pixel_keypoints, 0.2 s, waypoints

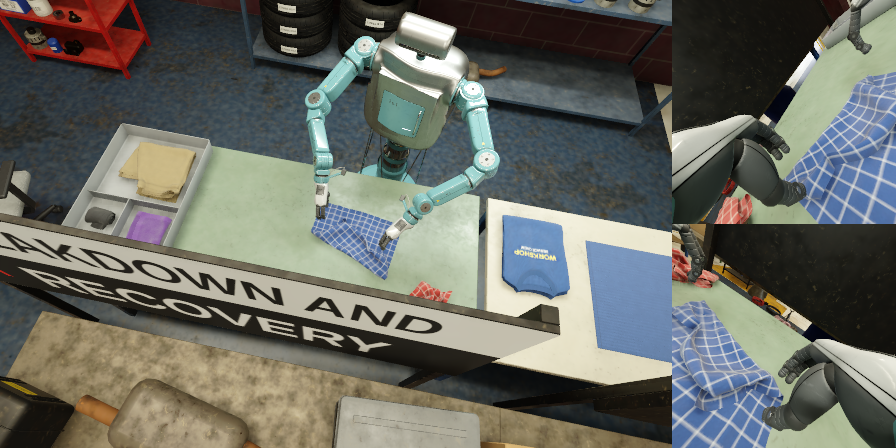R -48 -57 1692, 9 57 81, -26 80 -54, 48, tips 15 16 124, 21 78 125, 4 78 125. L 212 74 1630, -20 57 79, 70 -48 53, 47, tips 15 -16 124, 21 -78 125, 4 -78 125. Base. Camera 1585, 5 -46 -89

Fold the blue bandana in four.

R484446505490463507485484504t501499500i500500500m500499500 L562490509559507511549523509t500501500i500500500m500500500 B500499500
